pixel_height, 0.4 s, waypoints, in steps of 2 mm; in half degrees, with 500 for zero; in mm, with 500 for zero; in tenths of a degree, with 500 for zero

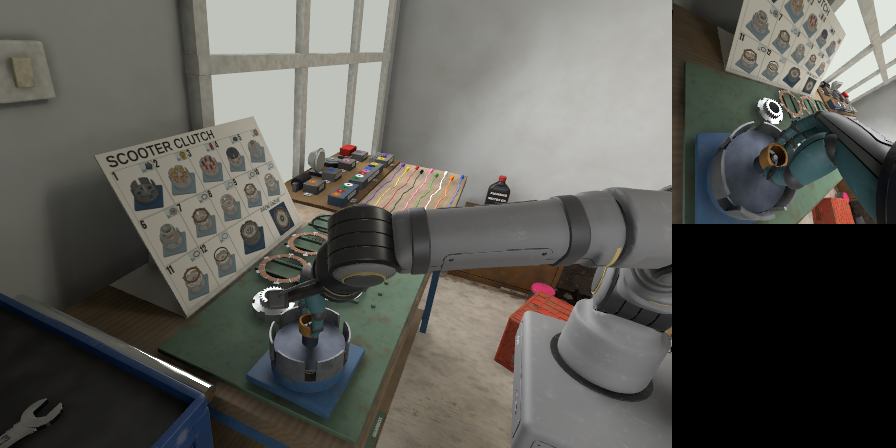R -7 358 405, -2 100 2, -26 -2 97, 26, tips 13 20 104, 20 59 106, 6 58 105. Base. Camera 1279, 3 45 89, 100 -7 0

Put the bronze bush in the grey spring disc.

R312328453501500501485t501511498i499494499m500495499 B500500500
